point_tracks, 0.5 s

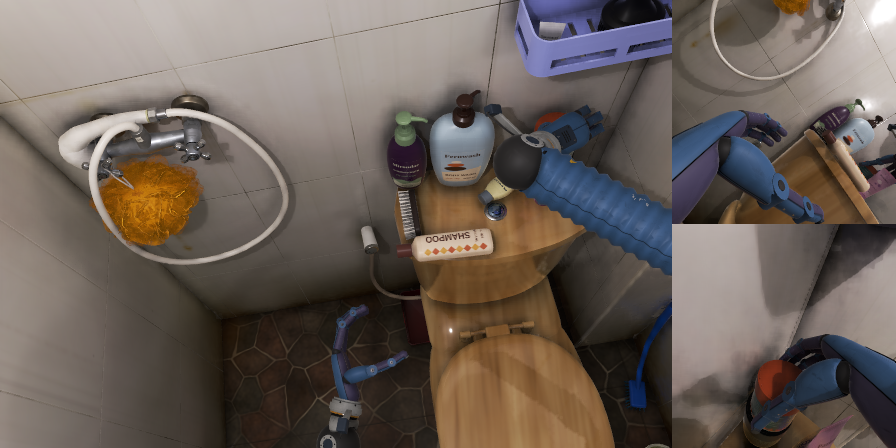R 405 -172 1135, 15 -8 98, 88 -43 -18, 87, tips 14 -6 144, 23 95 143, 6 97 143, -11 93 137. L 91 219 1205, 72 -69 -4, 62 66 -42, 108, tips 15 20 141, 23 -103 142, 6 -103 142, -11 -104 138. Camera 1859, -14 -43 -89
0: (563.1, 127.7, 1.017)
1: (522.7, 145.2, 1.145)
2: (576.1, 119.2, 1.126)
3: (0.014, -0.006, 0.144)
4: (0.023, 0.095, 0.143)
5: (0.006, 0.097, 0.143)
6: (-0.011, 0.093, 0.137)
10: (337.4, 373.1, 1.209)
11: (401.5, 356.3, 1.178)
12: (360.1, 309.1, 1.232)
13: (0.015, 0.020, 0.141)
14: (0.023, -0.103, 0.142)
15: (0.006, -0.103, 0.142)
16: (-0.011, -0.104, 0.138)

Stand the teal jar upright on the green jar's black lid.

0: (563.1, 127.6, 1.017)
1: (520.4, 146.3, 1.145)
2: (578.6, 117.9, 1.125)
3: (0.015, -0.010, 0.142)
4: (0.023, 0.100, 0.142)
5: (0.006, 0.102, 0.143)
6: (-0.011, 0.098, 0.137)
10: (337.4, 373.0, 1.210)
11: (401.5, 356.2, 1.178)
12: (360.1, 309.0, 1.232)
16: (-0.011, -0.104, 0.137)
